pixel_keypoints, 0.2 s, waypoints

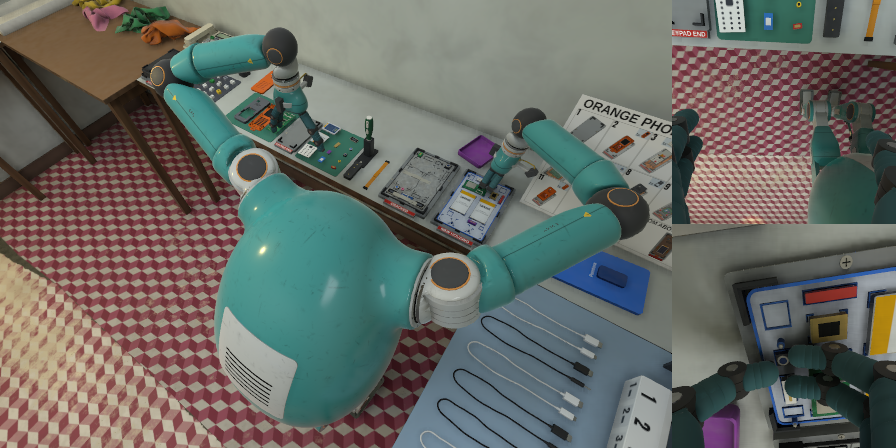R 447 -115 1041, -2 51 86, -66 64 -39, 5, tips 0 -13 130, 12 11 132, -12 8 129. L -99 -229 928, 7 56 82, 80 46 -38, 126, tips 0 75 145, 12 -74 147, -12 -74 147. Base. Camera 827, -6 -56 -82

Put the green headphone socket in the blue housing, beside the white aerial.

R670398500655435502649444498t500498500i500502500m500504501 B500500500
